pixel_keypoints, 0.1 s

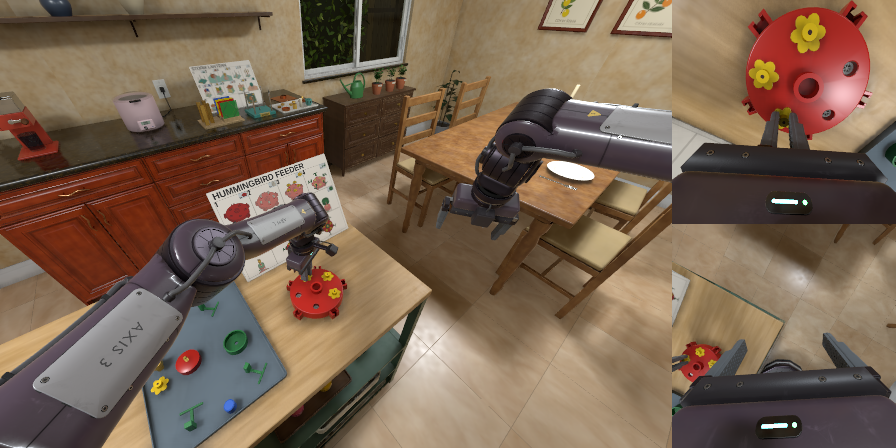R 304 10 589, 9 53 84, 95 21 -24, 110. L -91 156 783, 0 75 66, -43 60 -68, 13. Base. Camera 680, 0 -75 -66

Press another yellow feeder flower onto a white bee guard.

R649456506599495505658513505 L467541515468584517471576509 B500500500
